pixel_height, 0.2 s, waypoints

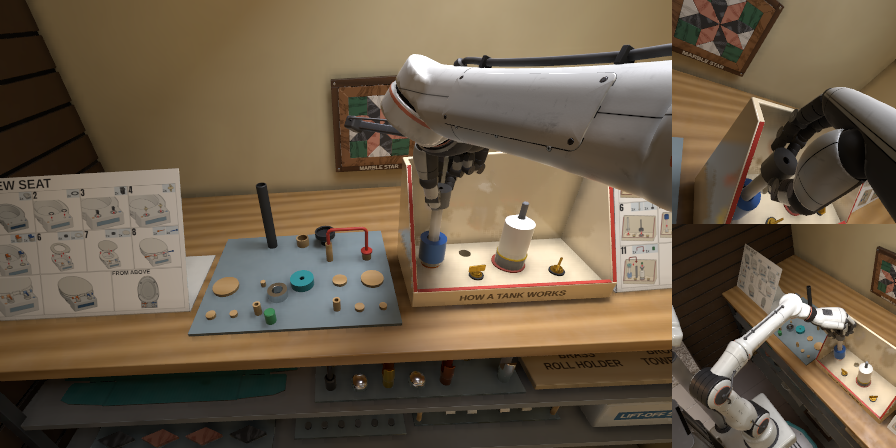R 183 315 587, 13 97 21, 51 -25 82, 35, tips 16 39 176, 35 93 178, 9 96 178, -14 61 80, -31 60 73. Base. Camera 531, -3 54 84, 100 5 0

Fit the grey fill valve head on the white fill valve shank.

R437189218500504500485t509523494i498491498m499489496r499500499l501500500 B500500500
